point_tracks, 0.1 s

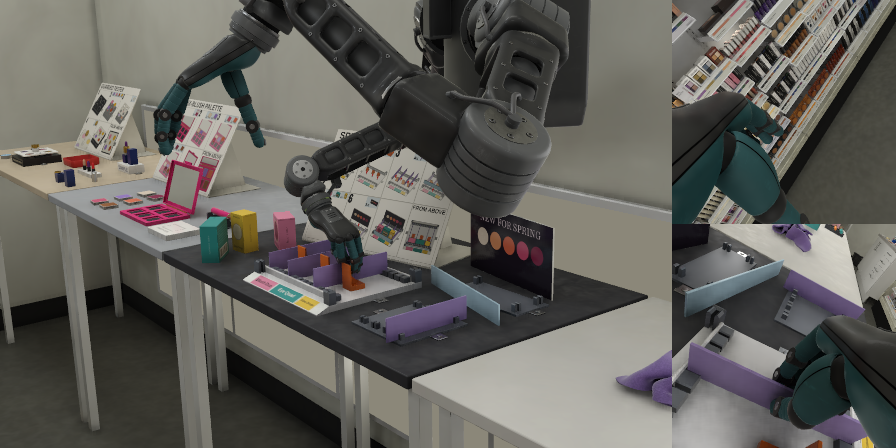R 31 92 1914, 19 94 29, 53 15 -83, 0, tips 15 39 124, 24 54 125, 7 54 125, -11 43 55. L -159 -107 1176, 4 97 25, 100 -6 8, 96, tips 15 12 123, 21 -106 124, 4 -106 125, -12 -107 122. Base. Camera 617, -4 -97 -25
0: (339.1, 213.2, 1.879)
1: (347.3, 266.0, 1.922)
2: (352.5, 267.8, 1.906)
3: (0.015, 0.039, 0.124)
4: (0.024, 0.054, 0.125)
5: (0.007, 0.054, 0.125)
6: (-0.011, 0.043, 0.055)
10: (205.3, 45.5, 1.146)
11: (257.0, 137.6, 1.181)
12: (166.7, 142.2, 1.172)
13: (0.015, 0.012, 0.123)
14: (0.021, -0.106, 0.124)
15: (0.004, -0.106, 0.125)
16: (-0.012, -0.107, 0.122)
base: (0.000, 0.000, 0.000)

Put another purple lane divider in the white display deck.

0: (339.2, 213.2, 1.877)
1: (347.0, 265.5, 1.924)
2: (353.8, 267.9, 1.903)
3: (0.015, 0.036, 0.124)
4: (0.024, 0.058, 0.125)
5: (0.006, 0.058, 0.125)
6: (-0.011, 0.043, 0.056)
10: (205.3, 45.4, 1.146)
11: (257.0, 137.6, 1.180)
12: (166.7, 142.1, 1.172)
